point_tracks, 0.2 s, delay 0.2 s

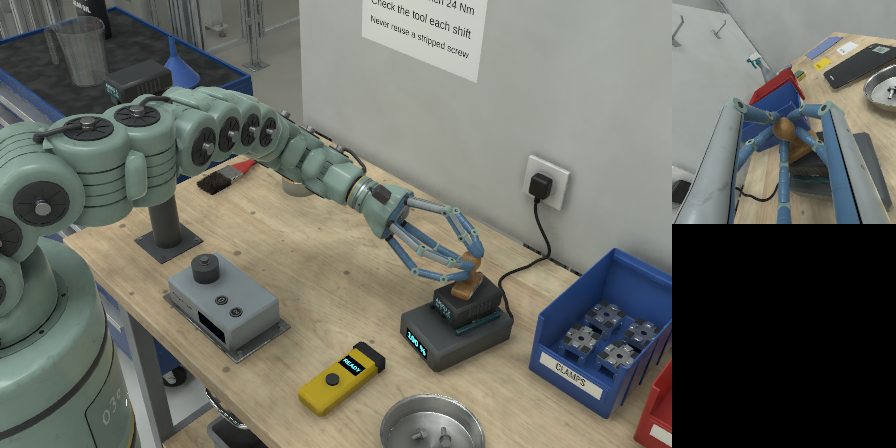R 216 59 1132, 81 52 -29, -19 69 70, 30, tips 0 -19 190, 17 -6 190, 13 18 191, -13 18 190, -18 -6 190. Camera 906, 0 -79 -62
0: (407.6, 221.4, 1.166)
1: (475.7, 250.1, 1.114)
2: (465.7, 270.3, 1.149)
3: (0.000, -0.019, 0.190)
4: (0.017, -0.006, 0.190)
5: (0.013, 0.018, 0.191)
6: (-0.013, 0.018, 0.190)
7: (-0.018, -0.006, 0.190)

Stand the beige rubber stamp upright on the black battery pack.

0: (407.8, 222.7, 1.167)
1: (474.2, 254.8, 1.121)
2: (467.1, 268.8, 1.145)
3: (0.000, -0.005, 0.184)
4: (-0.001, 0.004, 0.183)
5: (-0.005, -0.002, 0.179)
6: (0.005, -0.003, 0.179)
7: (-0.001, 0.004, 0.182)
